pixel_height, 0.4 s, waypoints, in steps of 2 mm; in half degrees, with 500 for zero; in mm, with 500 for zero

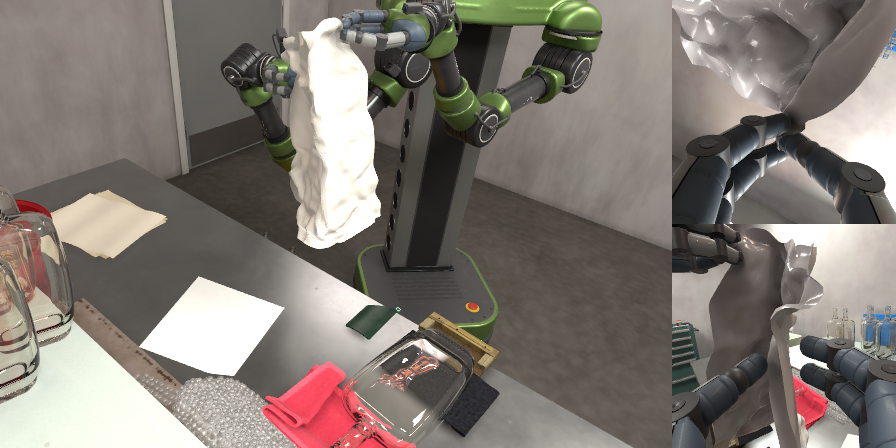R -50 273 870, 26 -15 -95, -96 0 -27, 24, tips 0 -21 145, 12 20 146, -12 19 147. L 30 165 793, -85 0 -52, 51 18 -84, 0, tips 0 4 146, 12 -4 147, -12 -2 147. Camera 1403, 4 55 84, 100 -7 0

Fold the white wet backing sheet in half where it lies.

R296082565500500500488t500506500i500494500m500493500 L347033619t500476485i500519490m500519490
